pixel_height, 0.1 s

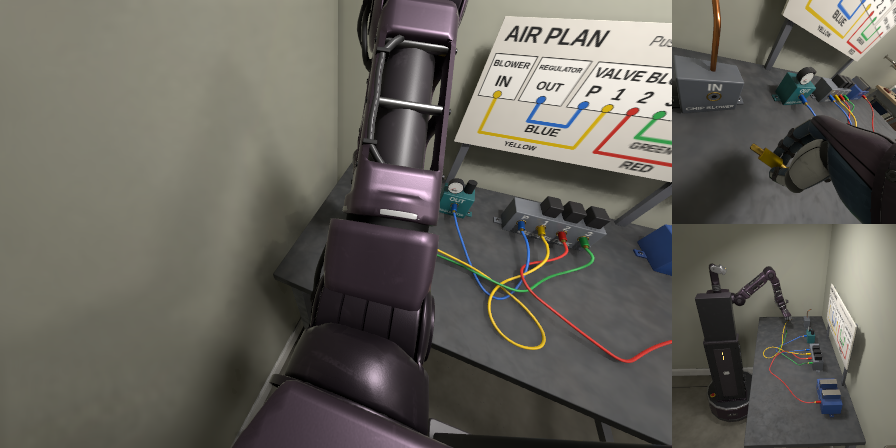R 145 449 462, -9 99 10, 98 7 19, 9, tips 13 27 104, 20 50 105, 7 47 105, -9 36 47, -18 35 43. Base. Head -71 48. Camera 533, 0 74 67, 100 0 0

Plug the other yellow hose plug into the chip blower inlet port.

R382209080500517501491t501516494i499493498m498491495r500500500l501499501 B500500500
